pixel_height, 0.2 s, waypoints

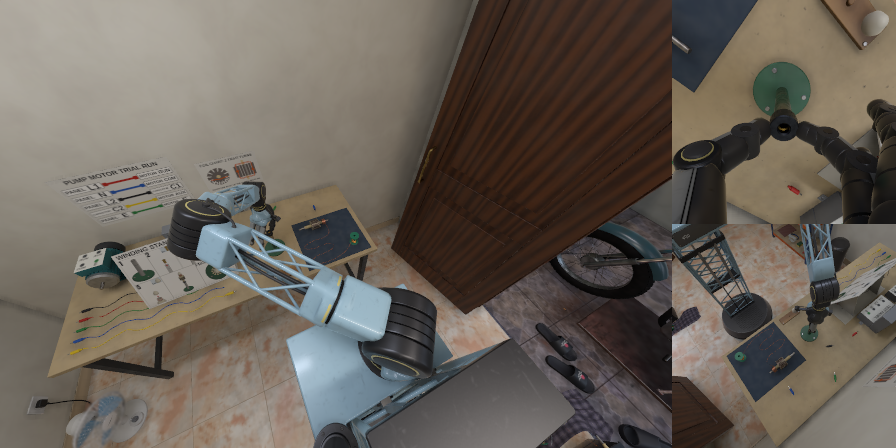R -353 938 702, -1 100 -3, -45 -3 -89, 25, tips 0 -25 176, 30 95 176, 0 22 177, -30 94 176. Base. Camera 1093, 0 78 62, 100 0 0

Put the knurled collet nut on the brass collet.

R268230154500544500485t500514495i500500500m500478491r500500500 B500500500
